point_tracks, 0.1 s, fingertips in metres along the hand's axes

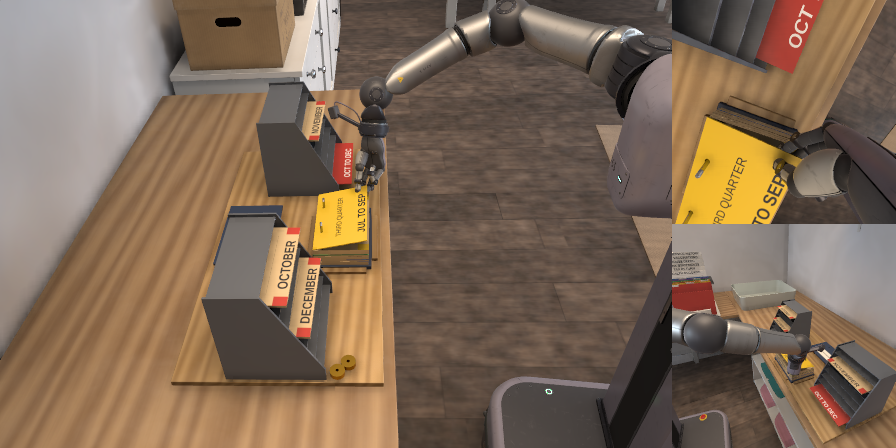R 46 -76 1199, -38 88 -28, 40 43 81, 0, tips 16 49 98, 21 56 106, 5 55 107, -8 32 49. Base. Camera 1561, -6 -77 -64
0: (376.2, 140.3, 1.233)
1: (354.5, 185.1, 1.190)
2: (357.9, 189.6, 1.207)
3 thumb: (0.016, 0.049, 0.098)
4 index: (0.021, 0.056, 0.106)
5 middle: (0.005, 0.055, 0.107)
6 ring: (-0.008, 0.032, 0.049)
base: (0.000, 0.000, 0.000)

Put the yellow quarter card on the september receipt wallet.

0: (376.2, 140.2, 1.232)
1: (353.1, 183.2, 1.184)
2: (359.2, 191.1, 1.213)
3 thumb: (0.013, 0.025, 0.105)
4 index: (0.021, 0.055, 0.106)
5 middle: (0.005, 0.054, 0.107)
